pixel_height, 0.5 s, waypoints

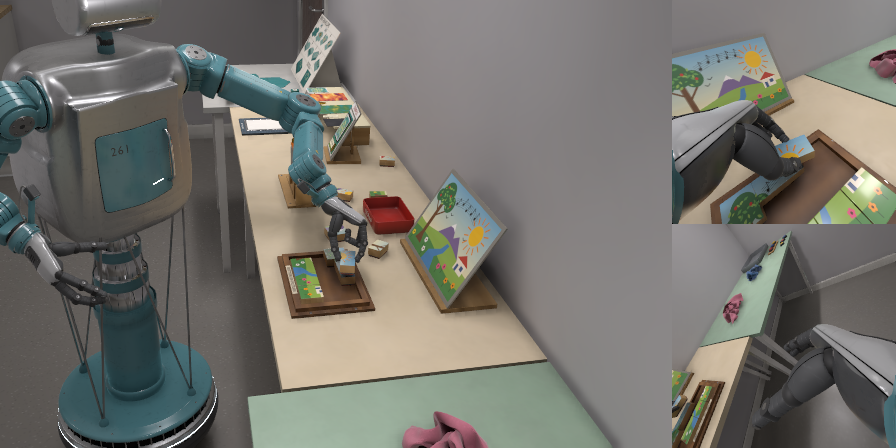R -435 686 1077, 86 37 37, 20 41 -89, 96, tips 15 -12 123, 21 106 124, 4 106 125. L 50 762 1284, -3 86 -52, -100 0 5, 16, tips 15 -26 124, 16 -68 125, 7 -45 62. Base. Camera 842, 1 47 88, 100 -3 0

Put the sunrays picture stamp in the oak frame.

R099270156500500500500 L349270069500472500485t502485496i502515496m500500500 B500500500
